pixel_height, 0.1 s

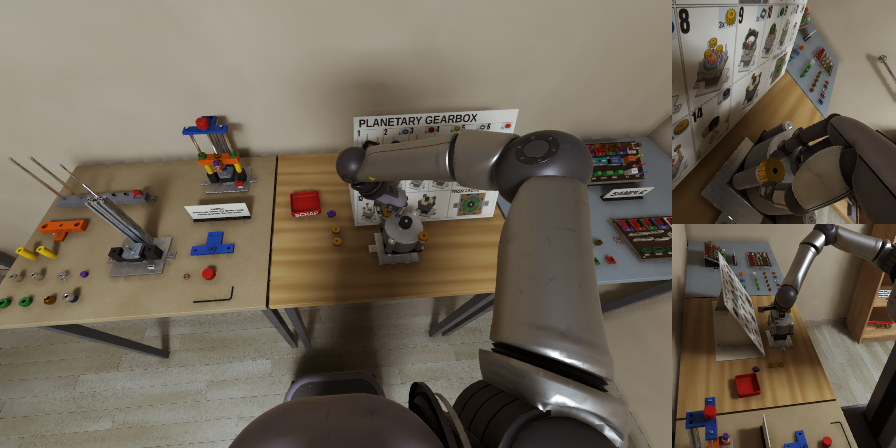R 131 545 397, 0 100 0, 100 0 3, 9, tips 9 23 104, 17 53 105, 6 36 54, -8 34 49. Base. Camera 669, 0 83 55, 100 0 0

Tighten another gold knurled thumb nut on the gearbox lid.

R387211124500572500491t511521493i499483493m500501499r500501499 B500500500
